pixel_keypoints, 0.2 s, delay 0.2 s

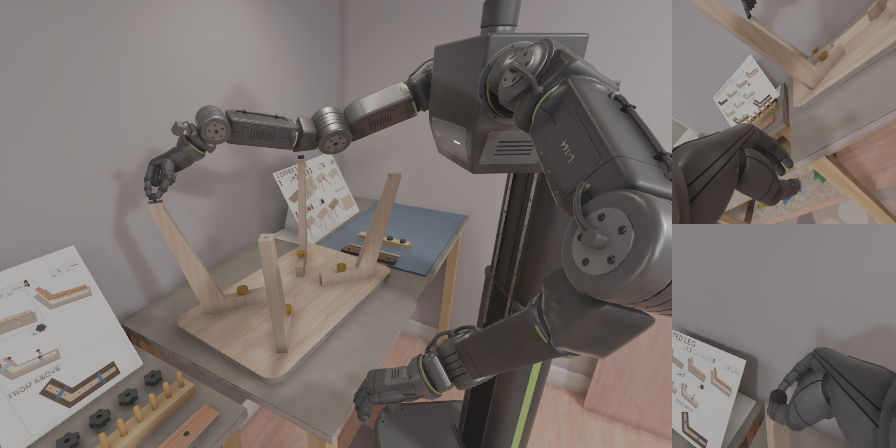R -405 -69 803, -23 96 -13, -90 -16 40, 8, tips 14 26 104, 13 55 105, 6 37 56, -8 35 50, -18 34 45. L 69 324 626, -19 89 42, 95 26 -14, 13, tips 13 -27 104, 17 -52 106, 3 -52 105, -11 -52 102, -23 -54 92. Base. Camera 605, -1 -92 -39

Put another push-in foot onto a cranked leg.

R335384505323460507317459503t500504499i501496499m500500499r500500500l500500500 L556700500548781499528769500t500500500i500500500m500500501r500500500l500500500 B500500500
